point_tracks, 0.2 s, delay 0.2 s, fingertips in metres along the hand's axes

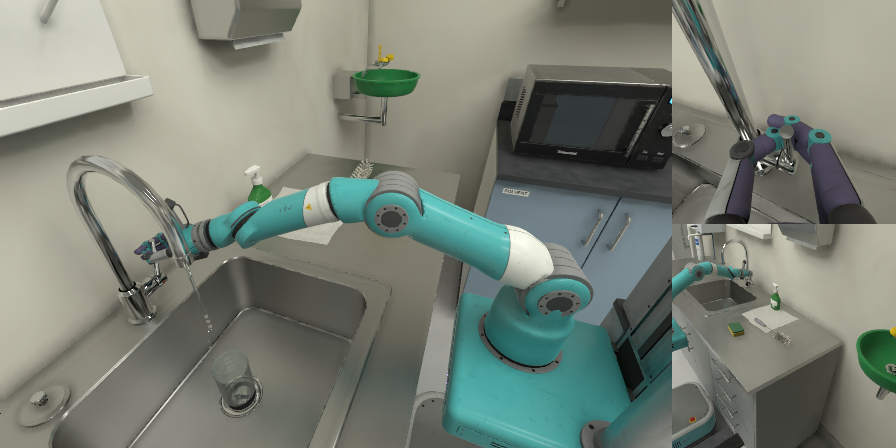R -377 56 623, -96 24 17, 0 -57 82, 0, tips 0 5 117, 10 -9 117, -10 -2 120. Camera 1429, -2 -82 -57
0: (197.4, 237.2, 0.603)
1: (140.7, 254.6, 0.615)
2: (145.8, 248.1, 0.631)
3 thumb: (0.000, 0.005, 0.117)
4 index: (0.010, -0.009, 0.117)
5 middle: (-0.010, -0.002, 0.120)

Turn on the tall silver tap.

0: (199.0, 237.0, 0.604)
1: (142.5, 254.5, 0.615)
2: (147.5, 248.0, 0.632)
3 thumb: (0.000, 0.024, 0.104)
4 index: (0.010, -0.022, 0.108)
5 middle: (-0.010, -0.026, 0.106)
